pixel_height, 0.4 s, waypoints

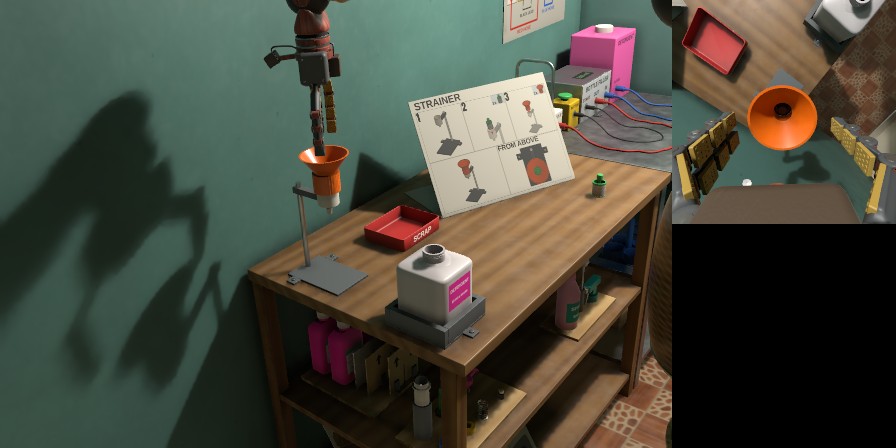R -63 441 1254, 0 100 0, -7 0 -100, 118. Base. Camera 761, -4 45 89, 100 9 0

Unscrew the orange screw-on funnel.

R322151295500500500500 B501500500
